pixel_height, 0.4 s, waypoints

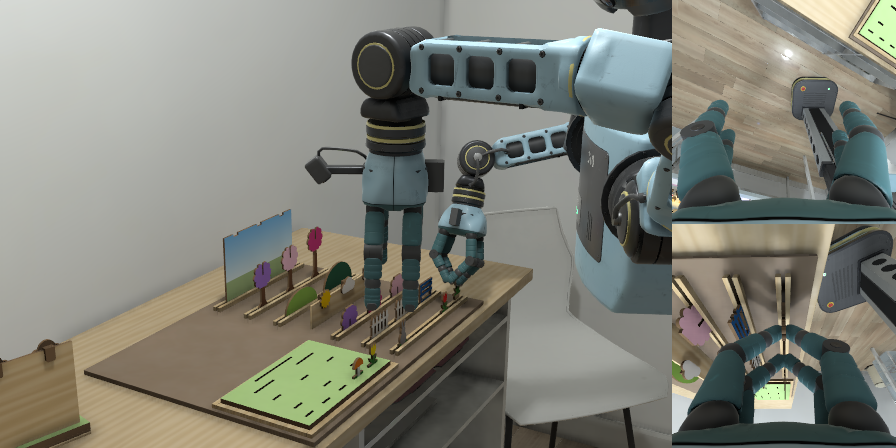R 211 604 1607, -20 93 -32, 85 0 -52, 0, tips 18 -7 130, 19 7 131, -19 5 130, -19 -5 130. L 59 341 916, 0 100 0, 11 0 99, 112, tips 19 66 131, 19 -66 131, -19 -66 131, -19 66 131. Base. Camera 676, 0 30 95, 100 1 0

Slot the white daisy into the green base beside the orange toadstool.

R441258125500500500500t500525484i500462470m500466473r500534473 L394273335500500500500 B500500500
